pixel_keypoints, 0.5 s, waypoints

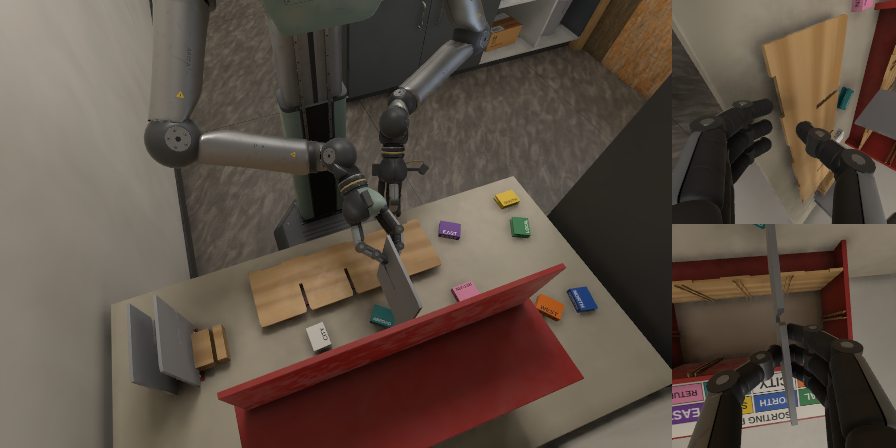R 103 65 726, 41 90 -14, 90 -39 18, 0, tips 0 -9 144, 23 9 146, 0 9 146, -23 9 146. L 149 -31 961, 1 97 26, -1 26 -97, 23, tips 0 22 145, 23 -20 146, 0 -20 146, -23 -20 146. Base. Camera 858, -2 -53 -85

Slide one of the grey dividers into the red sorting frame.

R545462505568542506573538504t500520489i500489496m500489496r500488494 L555415500555485496552478504t500500500i500500500m500500500r500500500 B500500500
